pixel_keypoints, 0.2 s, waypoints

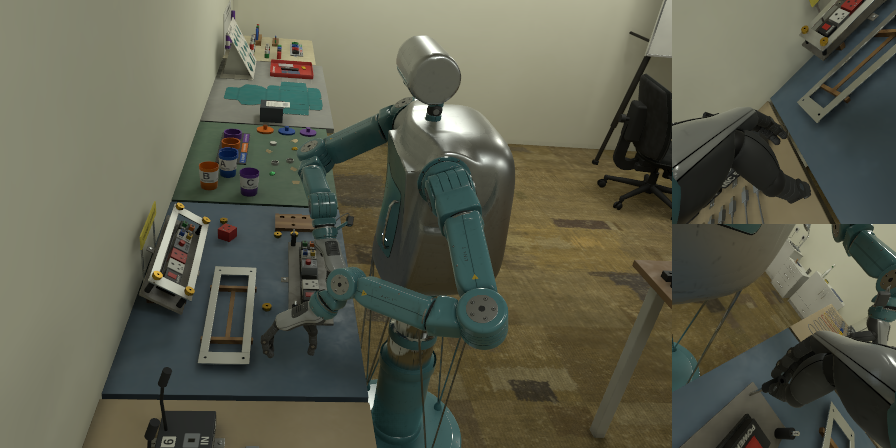R -12 172 1572, -13 87 47, 32 49 -81, 6, tips 16 34 124, 24 54 125, 6 57 125. L -100 278 1330, -9 87 49, 99 5 10, 73, tips 15 -3 124, 21 -91 126, 4 -91 125. Base. Camera 1023, 9 -87 -49

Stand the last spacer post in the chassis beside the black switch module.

R500541501493595499495601503t501510497i499496498m501495497 Lt500500500i500500500m500500500
